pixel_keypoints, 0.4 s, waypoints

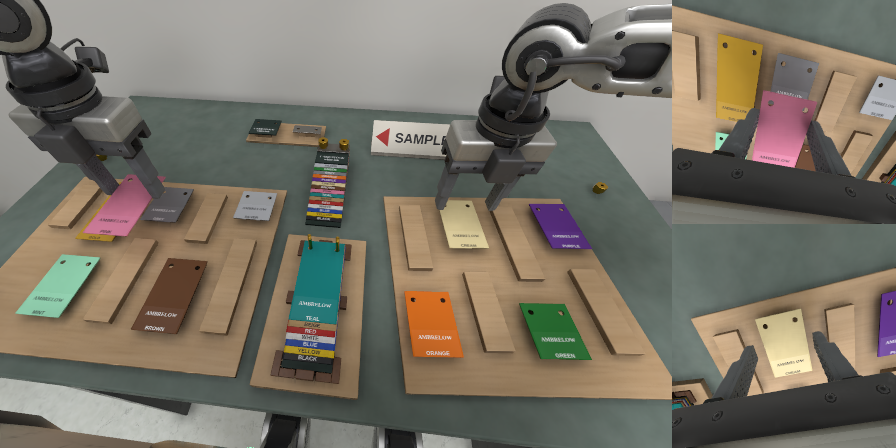R 197 -35 438, 0 62 79, 100 2 -2, 66. L -285 -53 406, 0 62 79, 100 8 -6, 57. Base. Head 6 52. Camera 373, 0 -62 -78

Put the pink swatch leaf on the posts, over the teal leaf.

R665359498 L342369382409492409354485410 B500500500
